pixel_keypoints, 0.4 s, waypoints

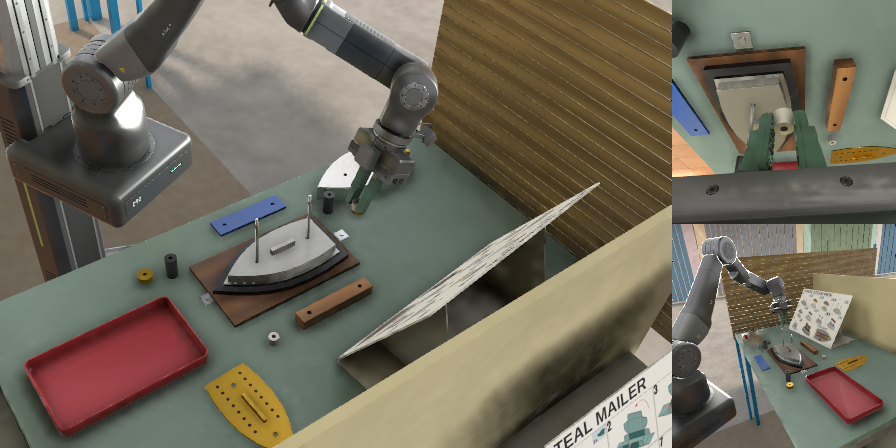R 39 -40 1336, -40 80 45, 59 60 -54, 17. Base. Camera 1036, 7 -71 -70

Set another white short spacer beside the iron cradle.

R563438548532513543538523550 B500500500
